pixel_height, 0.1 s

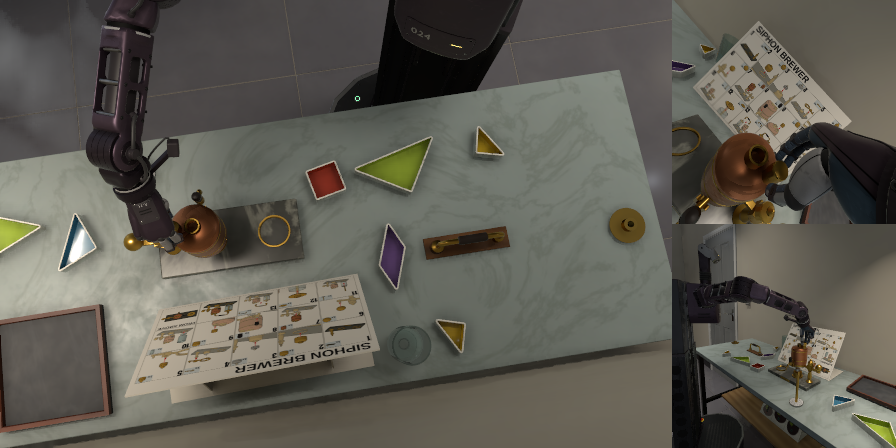R -288 1039 180, 0 100 1, 31 1 -95, 28, tips 12 19 104, 20 59 105, 5 59 105, -8 34 54, -18 32 49. Base. Camera 1266, 0 98 18, 100 0 0

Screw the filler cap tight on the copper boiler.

R171226227499454500499t500501500i501500500m500500500r500500501l500500500 B500500500
